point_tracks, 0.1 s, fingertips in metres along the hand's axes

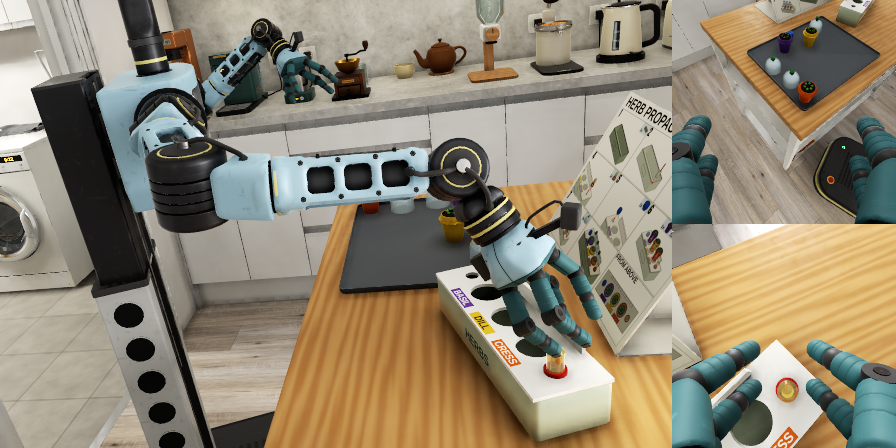R 266 116 636, 60 80 -2, -55 40 -73, 36, tips 19 -26 131, 19 26 131, -19 27 131, -19 -27 131. L -59 -354 1480, 59 75 -28, -72 34 -61, 112, tips 19 66 131, 19 -66 131, -19 -66 131, -19 66 131. Camera 1385, -15 -91 -39
0: (506.4, 240.7, 0.638)
1: (576.5, 313.0, 0.657)
2: (564.1, 339.5, 0.616)
3 thumb: (0.019, -0.026, 0.131)
4 index: (0.019, 0.026, 0.131)
5 middle: (-0.019, 0.027, 0.131)
6 ring: (-0.019, -0.027, 0.131)
10: (286.6, 57.6, 1.514)
11: (293.5, 93.3, 1.440)
12: (330.7, 83.5, 1.520)
13 thumb: (0.019, 0.066, 0.131)
14 index: (0.019, -0.066, 0.131)
15 middle: (-0.019, -0.066, 0.131)
16 ring: (-0.019, 0.066, 0.131)

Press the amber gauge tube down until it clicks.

0: (506.7, 239.2, 0.637)
1: (576.8, 311.8, 0.656)
2: (564.6, 338.1, 0.615)
5 middle: (-0.019, 0.028, 0.131)
10: (286.7, 57.6, 1.514)
11: (293.5, 93.2, 1.440)
12: (330.8, 83.5, 1.520)
